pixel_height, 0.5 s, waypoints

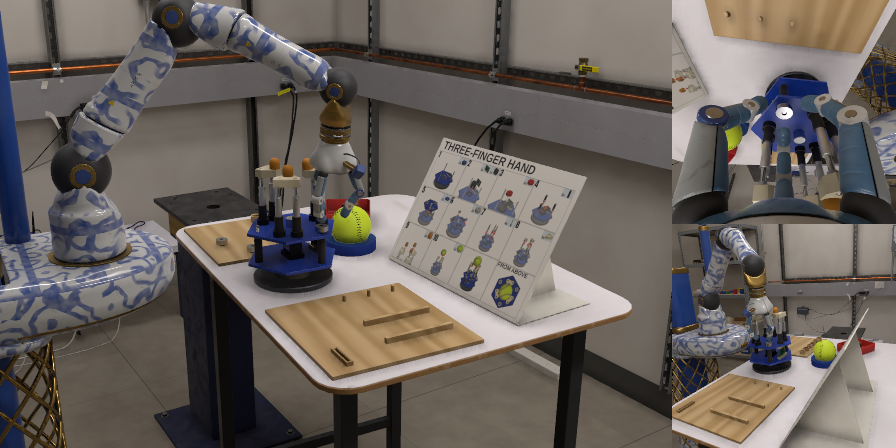R -18 475 1545, -8 99 12, -100 -8 -5, 44, tips 0 -30 147, 26 15 147, -26 15 147. Base. Camera 650, 0 31 95, 100 1 0

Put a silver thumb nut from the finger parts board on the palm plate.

R326162271499465496501t500500500i500500500m500500500 B500500500
